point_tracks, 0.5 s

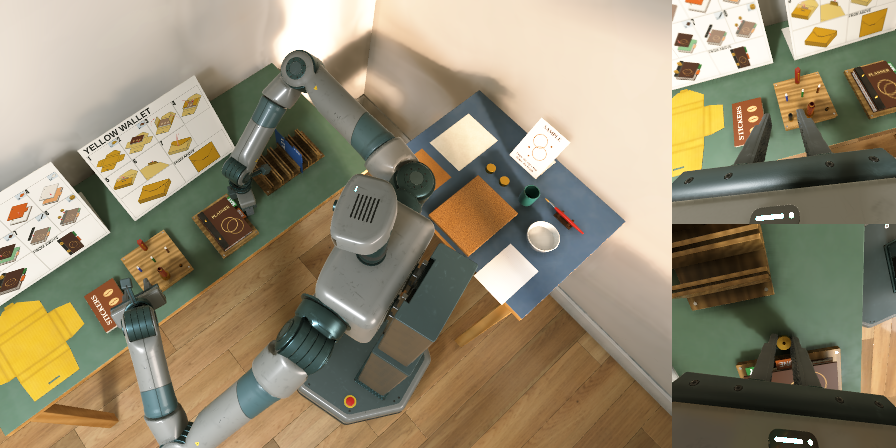R -292 -54 1765, -3 39 92, 36 86 -35, 23. L -553 179 1473, -36 -21 91, 85 -48 23, 44. Base. Camera 1628, 3 -39 -92
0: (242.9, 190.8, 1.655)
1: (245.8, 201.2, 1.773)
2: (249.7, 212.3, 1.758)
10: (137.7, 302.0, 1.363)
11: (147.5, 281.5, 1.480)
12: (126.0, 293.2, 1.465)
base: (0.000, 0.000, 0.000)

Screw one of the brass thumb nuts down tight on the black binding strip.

0: (225.0, 187.0, 1.587)
1: (229.7, 199.4, 1.704)
2: (232.7, 208.2, 1.692)
10: (137.8, 302.0, 1.363)
11: (147.5, 281.4, 1.480)
12: (126.1, 293.1, 1.465)
